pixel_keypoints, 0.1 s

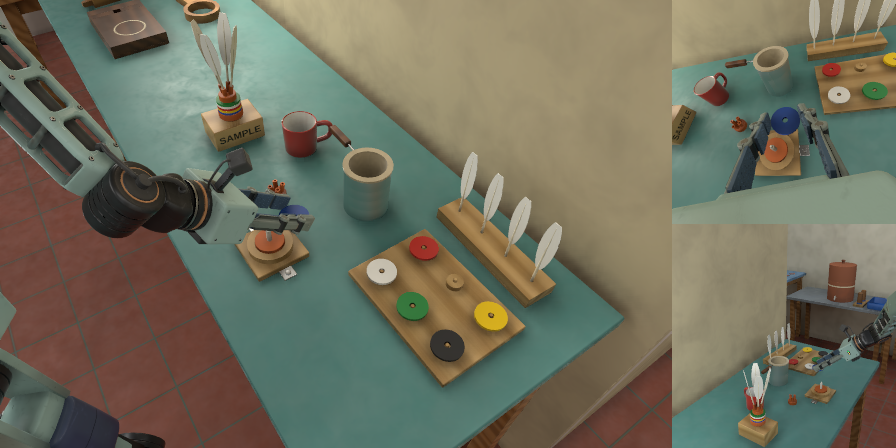R -74 -19 776, 57 3 82, 67 55 -49, 48. Base. Camera 693, 0 -66 -75

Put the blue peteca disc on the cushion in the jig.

R374480522417468519443498525 B500500500
